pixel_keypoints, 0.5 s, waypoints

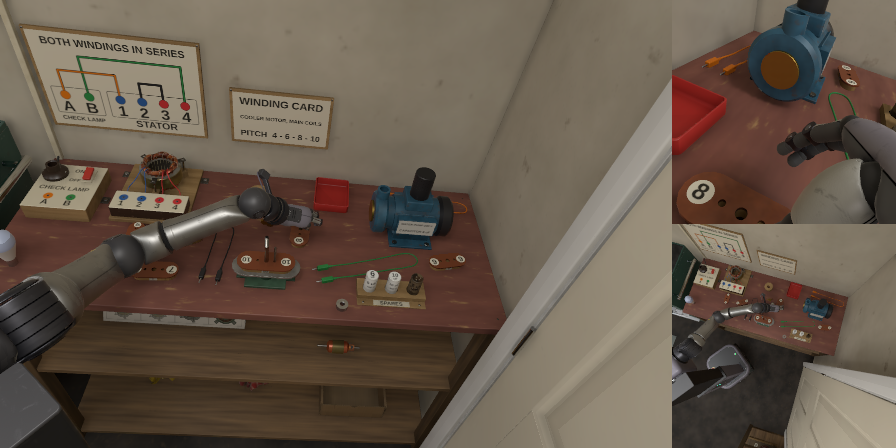R -92 -13 1193, -6 18 98, 99 12 4, 69, tips 13 -1 105, 20 80 105, 5 81 106, -9 34 56. Base. Camera 921, 12 -70 -71

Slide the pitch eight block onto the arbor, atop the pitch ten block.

R464478513450490512480495512t500505501i500497501m500498500r500500499 B500500500
